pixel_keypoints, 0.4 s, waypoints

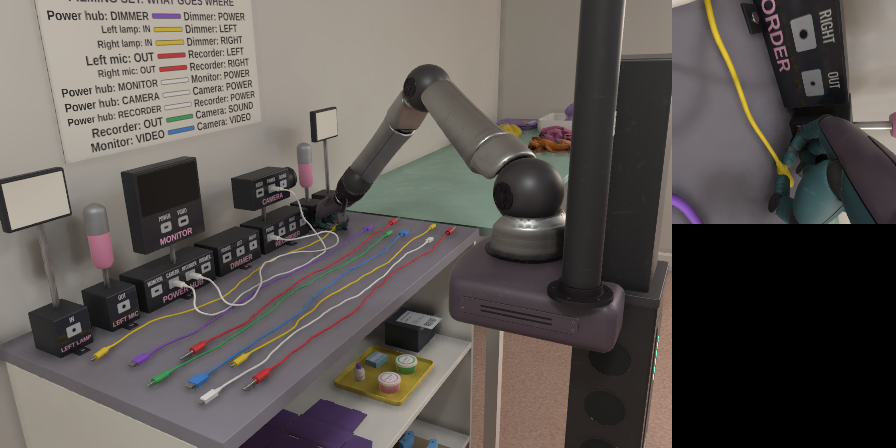R -2 16 1688, 25 61 75, -93 -7 37, 1, tips 18 34 106, 19 57 107, 7 43 72, -10 40 64, -21 39 58. Base. Camera 519, -5 -95 -30

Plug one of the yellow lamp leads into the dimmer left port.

R488452492501493493497492491t501511495i501489495m500500496r500500496l501501496 B500500500
